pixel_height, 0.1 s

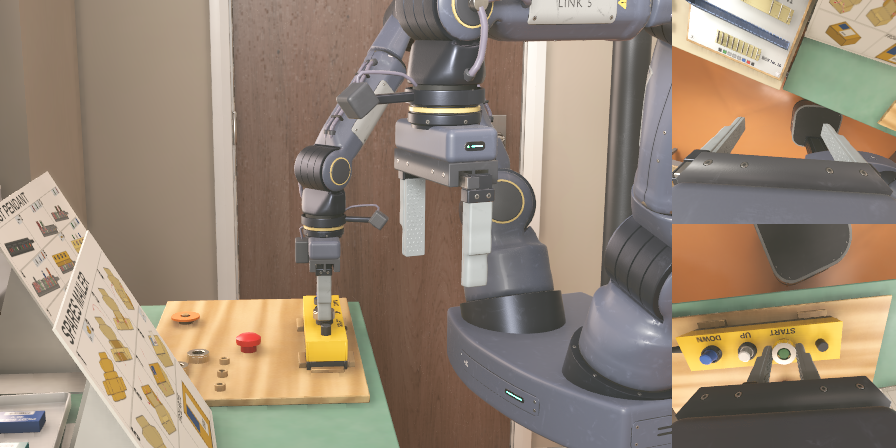R -21 440 1477, 0 100 0, 4 0 -100, 33. L 95 205 852, 0 100 0, -36 0 93, 110. Base. Camera 523, 0 20 98, 100 0 0

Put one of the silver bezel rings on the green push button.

R323310079500500500467 L441255318500500500500 B500500500
